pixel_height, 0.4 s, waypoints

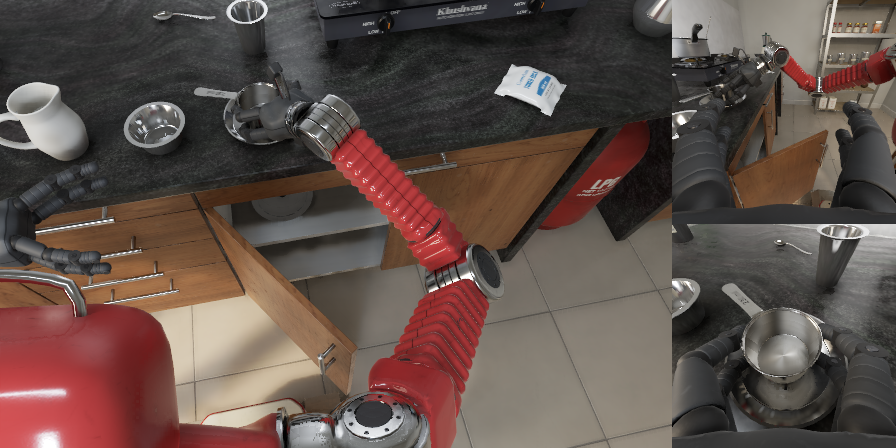R -140 616 590, -54 51 67, 78 0 63, 75, tips 18 -47 147, 18 43 146, -18 42 146, -18 -45 145. L -347 545 312, 96 7 26, 26 1 -96, 126, tips 18 74 147, 18 -74 147, -18 -74 147, -18 74 147. Camera 1094, 0 88 48, 100 0 0

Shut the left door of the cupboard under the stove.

R261106478500500500518t500492500i500510501m500512501r500491502 L094216549
